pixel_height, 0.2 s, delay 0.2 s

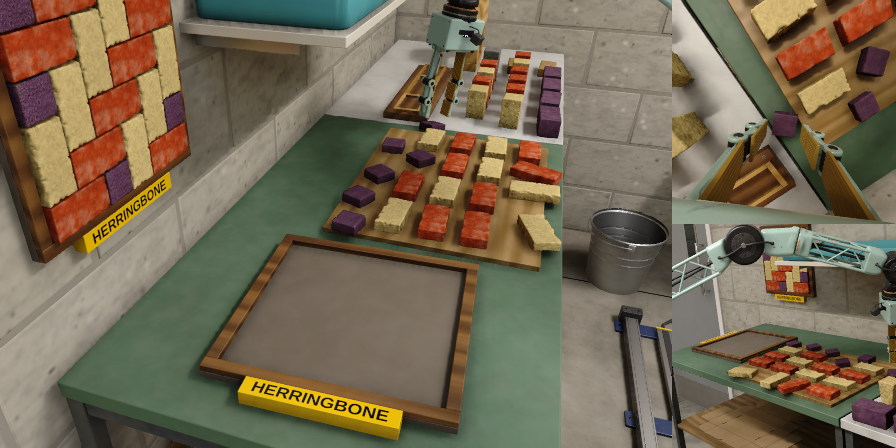R 279 551 1524, -15 99 -5, -84 -15 -52, 66. Base. Camera 622, 0 52 85, 100 -1 0

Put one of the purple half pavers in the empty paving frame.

R435107068501500500500
